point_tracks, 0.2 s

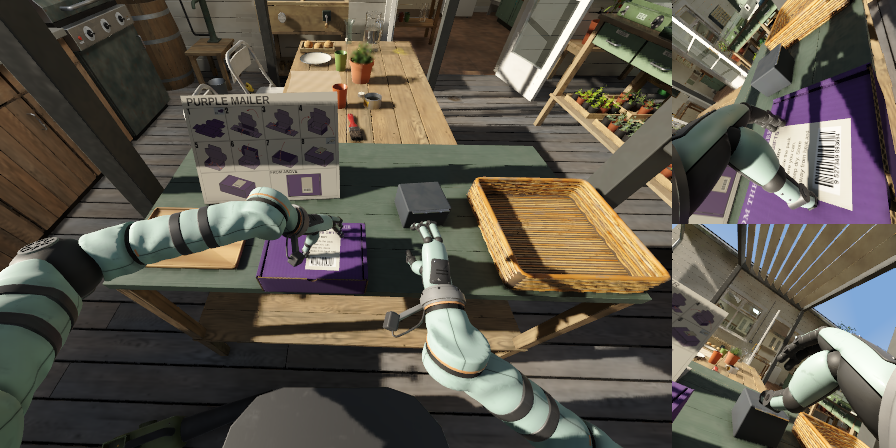R 150 34 493, -13 -28 95, 21 -94 -25, 40, tips 13 13 104, 18 66 105, 3 65 105. L -29 47 597, 4 61 80, -77 53 -36, 81, tips 8 9 103, 20 -88 105, 4 -92 103. Base. Head 0 45. Camera 578, 0 -63 -78
0: (445.6, 268.6, 0.379)
1: (407.6, 254.6, 0.501)
2: (416.5, 226.1, 0.486)
3: (0.013, 0.013, 0.104)
4: (0.018, 0.066, 0.105)
5: (0.003, 0.065, 0.105)
10: (318.0, 209.8, 0.501)
11: (305.3, 255.0, 0.579)
12: (339.0, 231.3, 0.615)
13: (0.008, 0.009, 0.103)
14: (0.020, -0.088, 0.105)
15: (0.004, -0.092, 0.103)
base: (0.000, 0.000, 0.000)
head: (-0.001, 0.780)

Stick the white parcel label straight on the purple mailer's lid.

0: (444.7, 269.1, 0.379)
1: (407.2, 254.8, 0.501)
2: (416.1, 226.3, 0.486)
10: (318.3, 210.9, 0.500)
11: (307.4, 257.9, 0.574)
12: (336.9, 230.3, 0.618)
13: (0.013, 0.008, 0.104)
14: (0.019, -0.087, 0.105)
15: (0.004, -0.089, 0.104)
head: (0.001, 0.779)
